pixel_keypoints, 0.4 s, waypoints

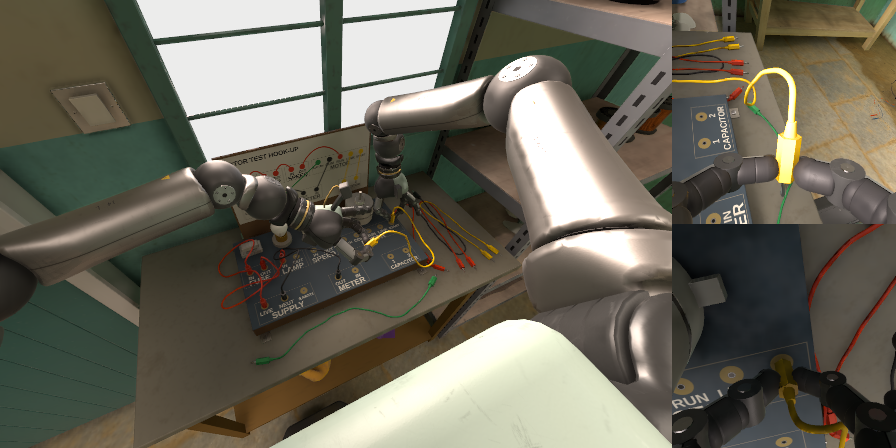R 170 -27 807, 17 75 64, 95 -30 11, 5, tips 0 -10 143, 23 78 145, 0 12 146, -23 78 145. L 71 45 549, 84 39 37, 5 63 -78, 8, tips 0 15 129, 23 -97 134, 0 -11 131, -23 -96 135. Base. Head -24 49. Camera 662, 0 -66 -76

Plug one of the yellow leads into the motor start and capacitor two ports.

R553441513551491511556489510t500525486i500500500m500457472 L483496503534535508532525497t500496498i500498498m500505497r500499500 B500500500
